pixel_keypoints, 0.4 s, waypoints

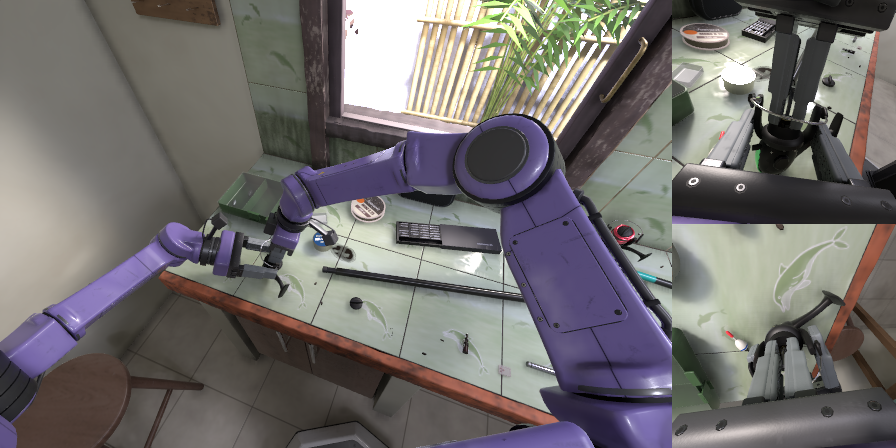R -138 73 695, -38 64 67, -9 70 -71, 10. L -151 86 709, 92 21 33, 7 74 -67, 62. Base. Head -9 50. Camera 656, 0 -64 -77

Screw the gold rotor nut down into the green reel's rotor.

R454497501445539506434553497 L382540501434572506437536497 B500500500
